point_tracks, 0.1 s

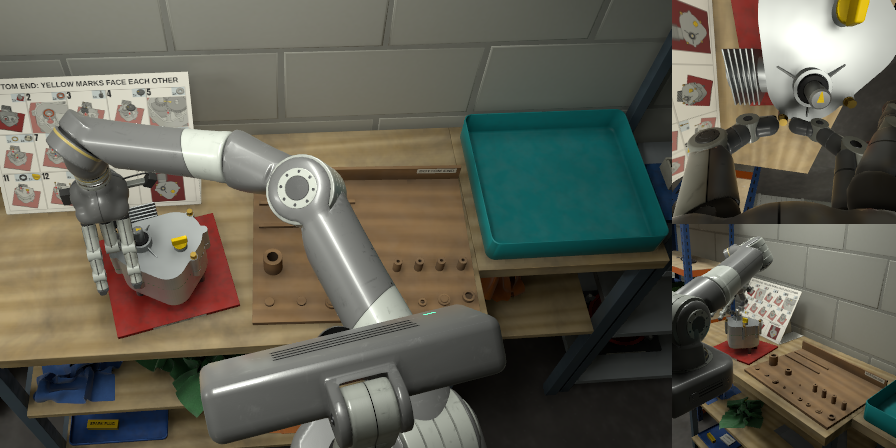R -426 16 1484, -5 54 84, 25 82 -52, 11, tips 0 -18 158, 30 124 157, 0 16 160, -30 124 157. Base. Camera 1441, 4 -54 -84
0: (99.9, 195.3, 1.384)
1: (112.2, 224.5, 1.493)
2: (113.9, 238.0, 1.476)
3: (0.000, -0.018, 0.158)
4: (0.030, 0.124, 0.157)
5: (0.000, 0.016, 0.160)
6: (-0.030, 0.124, 0.157)
base: (0.000, 0.000, 0.000)

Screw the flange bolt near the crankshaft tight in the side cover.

0: (100.4, 194.9, 1.385)
1: (113.3, 226.3, 1.491)
2: (113.6, 235.5, 1.480)
3: (0.000, -0.014, 0.158)
5: (0.000, 0.011, 0.160)
